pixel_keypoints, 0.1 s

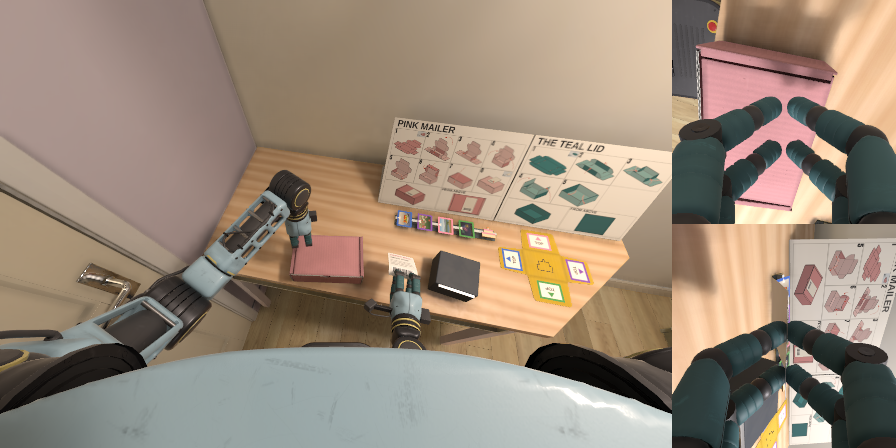R 175 139 637, 20 -53 82, 9 -83 -56, 0, tips 19 -3 130, 19 8 131, -19 7 130, -19 -5 130. L -98 40 714, 0 51 86, -14 -85 51, 3, tips 19 10 131, 19 -9 131, -19 -9 131, -19 10 131. Base. Head 0 60. Camera 775, 0 -50 -87

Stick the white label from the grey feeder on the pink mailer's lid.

R539620522537571524539559518t500508496i500486494m500489495r500507497 L459485505465515501465521507t500500500i500500500m500500500r500499500 B500500500
